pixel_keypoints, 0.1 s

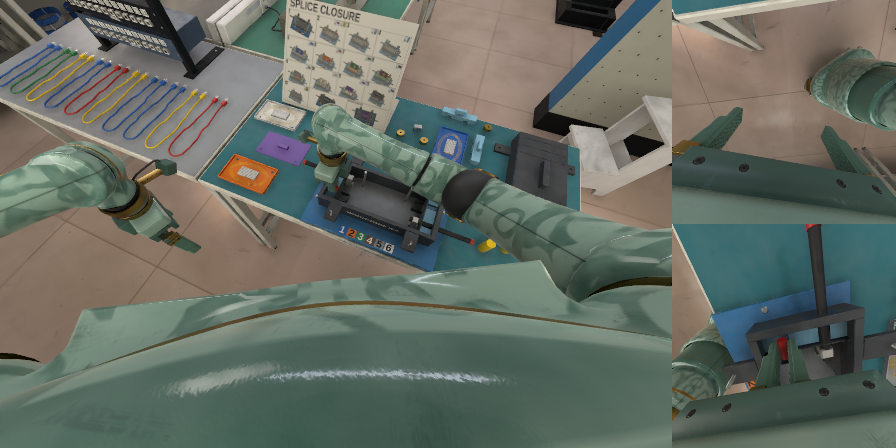R -8 -111 639, 0 40 92, 40 -84 37, 12. L -354 14 506, 1 40 92, 72 63 -28, 110. Base. Camera 614, 0 -40 -92

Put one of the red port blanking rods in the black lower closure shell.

R496400509494446511498438504 L300470500
